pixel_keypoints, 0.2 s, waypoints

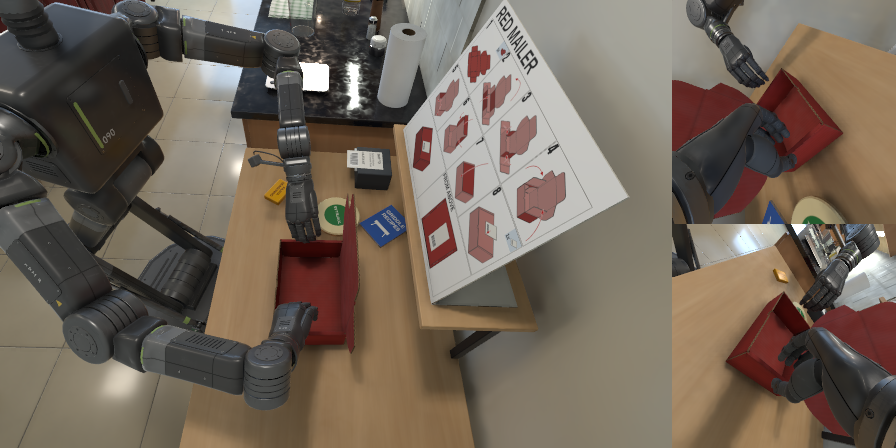R -84 230 724, 17 49 86, -3 -87 50, 29, tips 15 25 124, 21 69 125, 4 69 125, -13 69 121, -28 71 109. L -82 16 866, 17 60 78, 4 -80 60, 27, tips 15 -25 124, 20 -68 125, 4 -67 125, -13 -68 122, -27 -69 109. Base. Camera 1647, 7 -56 -82

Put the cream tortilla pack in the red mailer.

R437641473450679481454648476t500501500i500500500m500500500r500500500l500500500 L456452505467487506467506513t500500500i500499500m500500500r500500500l500500500 B500500500
